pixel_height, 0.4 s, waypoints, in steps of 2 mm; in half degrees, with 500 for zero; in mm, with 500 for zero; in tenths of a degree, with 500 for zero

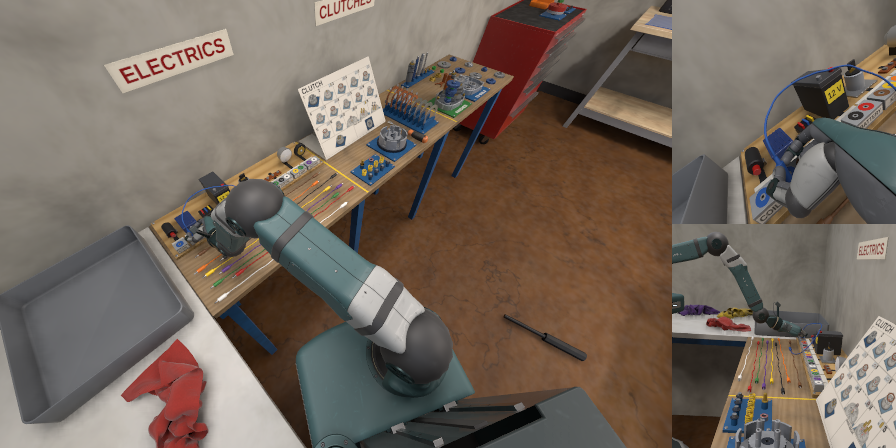R -491 725 484, -91 41 -10, -2 18 98, 1, tips 21 35 107, 19 56 107, 6 46 62. Base. Camera 1629, 0 81 59, 100 0 0

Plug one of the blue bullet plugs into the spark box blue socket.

R184229464513498508499t500510495i502491494m500500500 B500500500
